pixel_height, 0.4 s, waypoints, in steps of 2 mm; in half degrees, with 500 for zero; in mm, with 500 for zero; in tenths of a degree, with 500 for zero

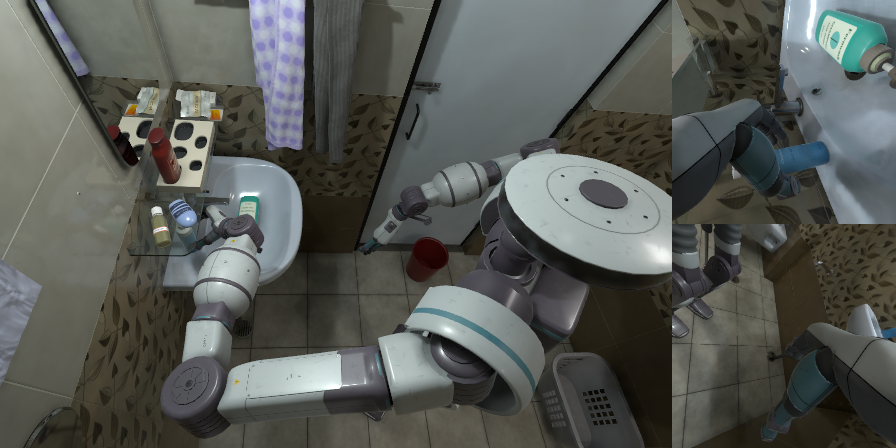R 302 1241 737, -17 93 32, -62 15 -77, 119, tips 21 -14 152, 30 130 154, 6 130 155. L -343 1032 594, -80 57 -18, 21 0 -98, 74, tips 22 -11 153, 30 -105 155, 6 -105 154. Base. Camera 2008, 9 84 54, 99 -11 0

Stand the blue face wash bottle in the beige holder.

R375237384t500500500 L189234484500500500499t500500500i500500500m500500500 B500500500
